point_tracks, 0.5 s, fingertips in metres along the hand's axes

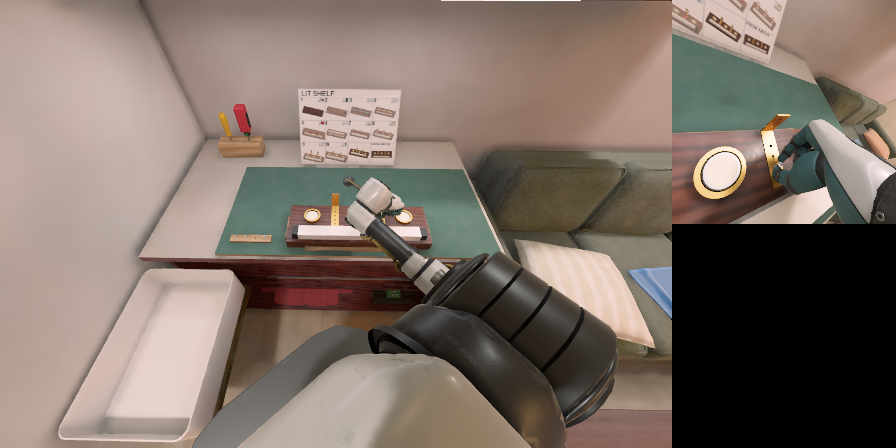R 157 -25 828, 0 61 79, 66 -59 46, 1, tips 15 35 125, 16 58 126, 6 44 72, -10 40 64, -21 39 58. Base. Head -38 52. Camera 711, 0 -61 -79
0: (386.8, 190.5, 0.733)
1: (379.1, 217.5, 0.823)
2: (382.6, 213.8, 0.833)
3 thumb: (0.015, 0.035, 0.125)
4 index: (0.016, 0.058, 0.126)
5 middle: (0.006, 0.044, 0.072)
6 ring: (-0.010, 0.040, 0.064)
7 little: (-0.021, 0.039, 0.058)
base: (0.000, 0.000, 0.000)
head: (-0.662, 0.907)

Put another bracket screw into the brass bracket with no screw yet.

0: (387.8, 186.2, 0.718)
1: (379.4, 214.5, 0.807)
2: (383.8, 210.1, 0.819)
3 thumb: (0.015, 0.031, 0.125)
4 index: (0.015, 0.062, 0.126)
5 middle: (0.006, 0.044, 0.074)
6 ring: (-0.010, 0.040, 0.066)
7 little: (-0.021, 0.039, 0.059)
head: (-0.660, 0.907)
